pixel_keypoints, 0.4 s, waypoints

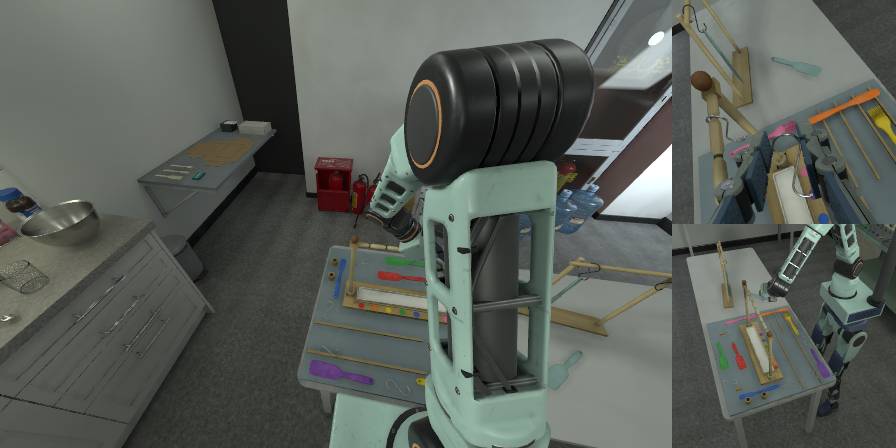R 318 125 609, 75 58 31, -29 72 -63, 27. Base. Camera 1599, 0 -74 -67

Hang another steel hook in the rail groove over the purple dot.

R590518528620543511621560520 B500500500
